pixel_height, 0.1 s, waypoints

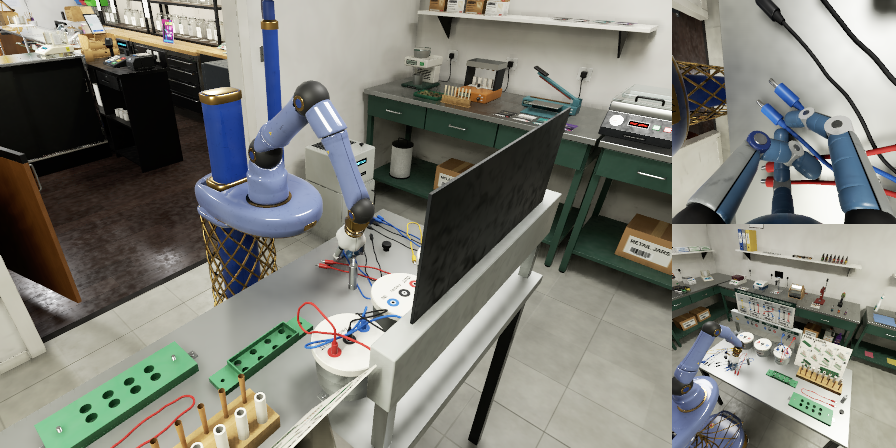R 41 781 1115, -15 88 44, 29 47 -84, 20, tips 0 28 99, 13 2 142, -13 4 143. Base. Camera 794, 1 51 86, 100 -2 0

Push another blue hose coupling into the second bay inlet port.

R344252014500500500508t500500500i504504502m495504502 B500500500
